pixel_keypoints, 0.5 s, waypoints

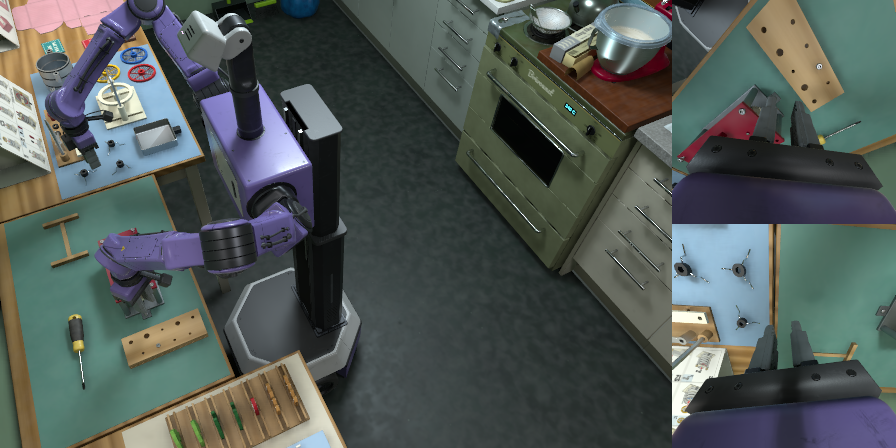R -703 -182 1608, -1 61 79, 65 61 -46, 23. L -466 191 1354, -1 61 79, -38 73 -56, 23. Base. Camera 1309, 1 -61 -79

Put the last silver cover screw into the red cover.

R242359500 L308637509318684507323661508 B500500500
